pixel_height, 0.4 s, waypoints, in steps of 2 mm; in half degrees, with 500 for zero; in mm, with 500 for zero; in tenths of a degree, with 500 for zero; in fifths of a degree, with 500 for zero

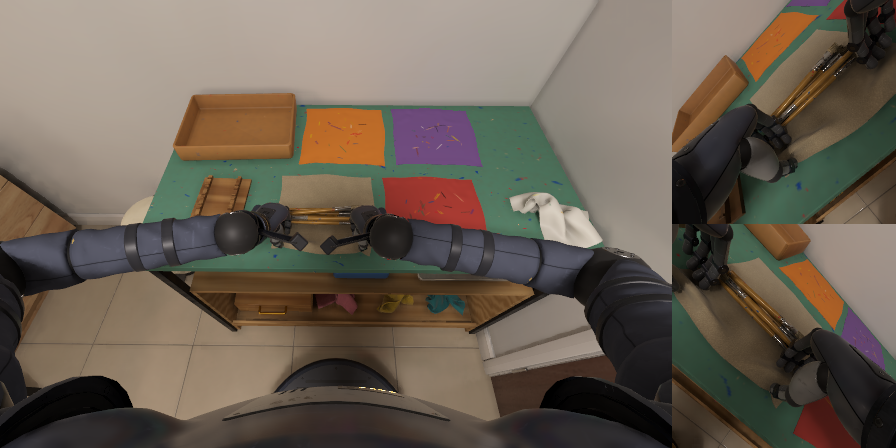R 55 608 338, 0 100 2, -20 -2 98, 23, tips 15 26 125, 21 64 125, 4 64 126, -13 64 122, -27 68 110. L -127 608 346, 1 100 2, -21 2 -98, 22, tips 15 -28 125, 21 -64 125, 4 -65 125, -13 -65 121, -28 -67 110. Base. Head 0 58. Camera 1404, 0 85 53, 100 0 0

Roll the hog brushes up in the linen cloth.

R358237397500500500480t500503499i500491500m500490500r500490500l500491499 L282234397500500500479t500497499i500509500m500508500r500508500l500510500 B500500500 E501500
